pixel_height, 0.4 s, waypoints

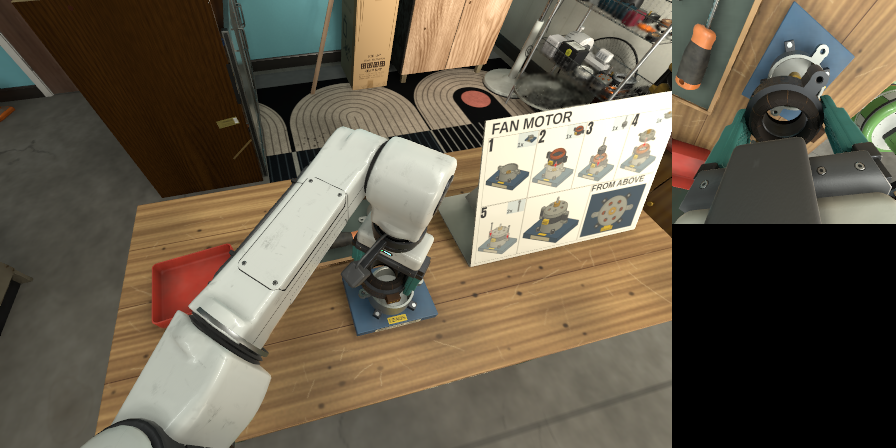R 82 456 213, 0 100 0, 85 0 -52, 84. Base. Head -12 56. Camera 576, 0 83 56, 100 0 0

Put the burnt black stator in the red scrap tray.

R296265119500496500490 B500500500 E500500
